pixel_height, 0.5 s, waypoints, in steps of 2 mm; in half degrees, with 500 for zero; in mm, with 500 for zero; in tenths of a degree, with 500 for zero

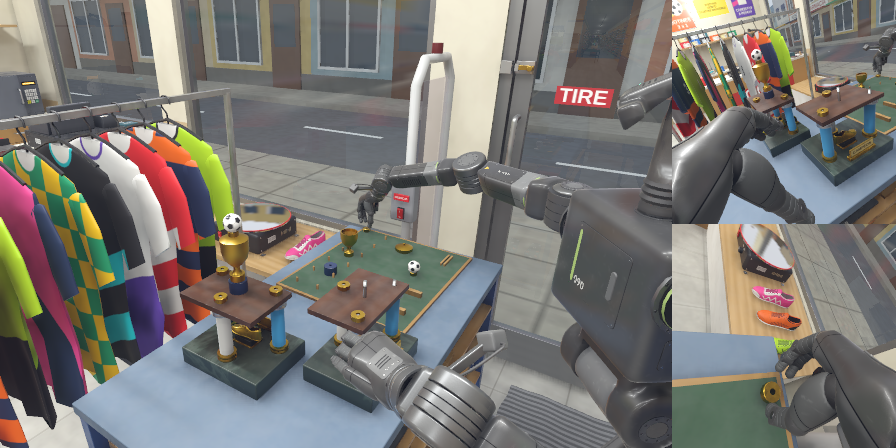R 112 658 1509, 1 100 0, -34 0 94, 39, tips 14 20 124, 24 73 125, 6 74 125, -10 40 66, -21 39 60. L 72 468 521, 8 82 56, 66 38 -65, 96, tips 15 12 123, 21 -106 124, 4 -106 125, -13 -107 122, -28 -104 102. Base. Camera 1606, 0 40 91, 100 0 0

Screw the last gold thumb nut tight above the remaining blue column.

R365227463500500500499t500500500i500499500m500500500r500500500l500500500 L383371569 B500500500
